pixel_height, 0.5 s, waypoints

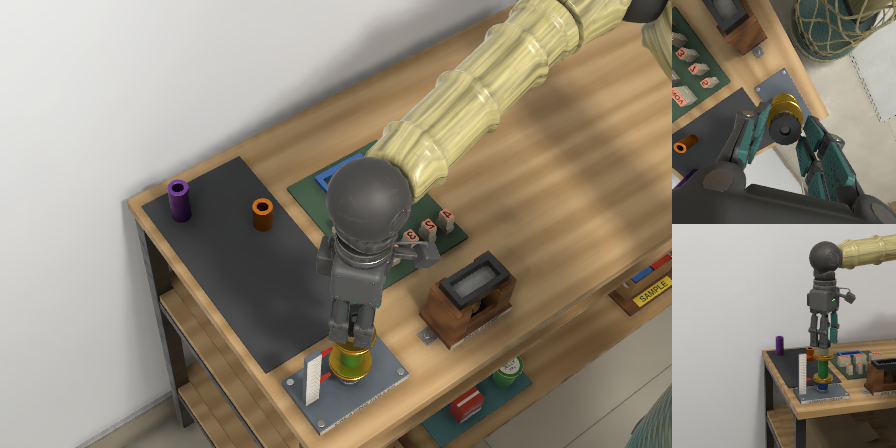R 70 1026 593, 1 100 0, -22 0 -98, 46. Camera 1197, 4 82 58, 100 -4 0

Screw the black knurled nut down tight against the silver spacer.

R355313171500513500454
